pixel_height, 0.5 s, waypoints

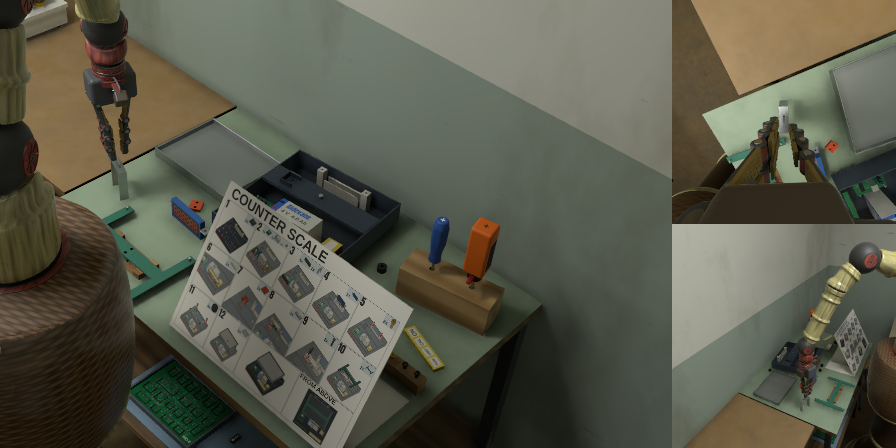R -352 1241 1615, 1 100 -1, 89 -1 46, 16. Base. Camera 1367, 5 66 75, 100 -8 0

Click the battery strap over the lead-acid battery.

R113144124501502501500 B500500500
